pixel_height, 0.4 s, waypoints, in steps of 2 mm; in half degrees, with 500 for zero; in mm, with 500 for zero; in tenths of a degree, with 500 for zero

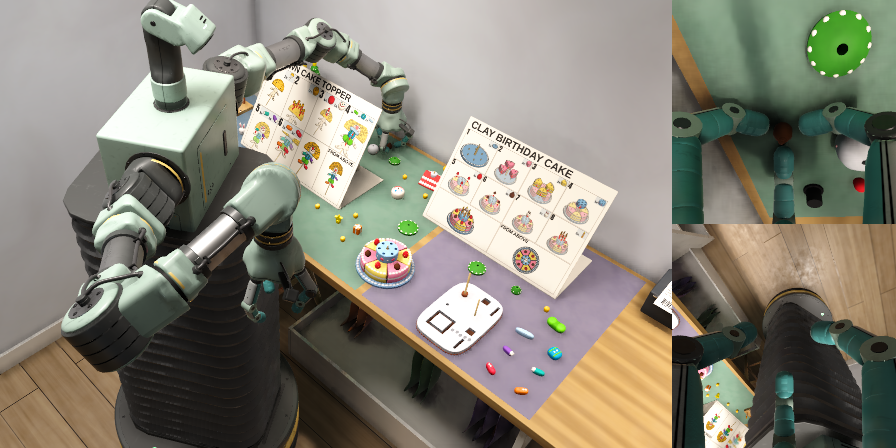R -63 846 709, 0 100 0, -98 1 18, 53, tips 0 -35 147, 30 17 147, -30 18 146. L 220 1235 1676, 5 100 5, -42 7 -90, 28, tips 0 22 133, 19 -11 133, -19 -11 132. Base. Camera 2018, 3 68 73, 100 -4 0

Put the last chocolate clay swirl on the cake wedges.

R275301586500500500499t500500500i500500500m500500500 L388147390500500500494t500496500i496503499m503502500 B500500500
